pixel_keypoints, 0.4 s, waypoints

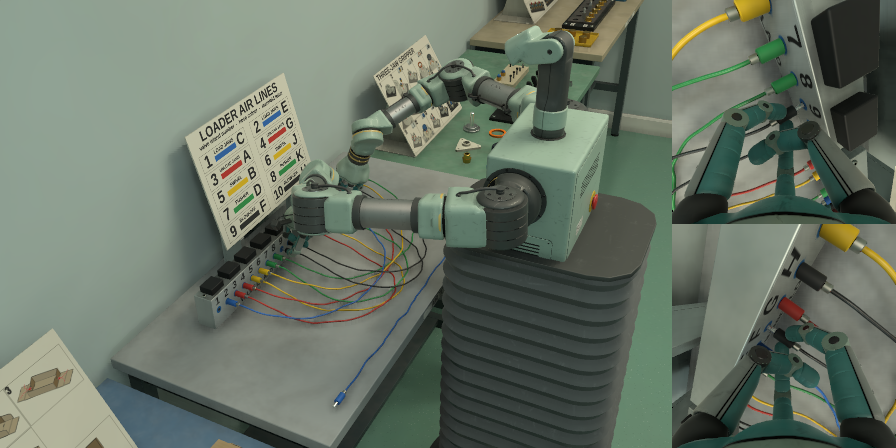R 17 -72 2168, -28 70 66, 82 53 -21, 19, tips 0 28 103, 12 4 144, -11 3 144. L -115 65 1965, -32 72 61, -89 -46 8, 19, tips 0 -28 102, 8 -1 142, -15 -5 145. Base. Camera 1160, -5 -84 -54

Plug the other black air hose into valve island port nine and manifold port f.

R516413501500456500508463501t500500500i484498492m515499492 L466485500449533500457540501t500500500i487502492m511503496 B500500500
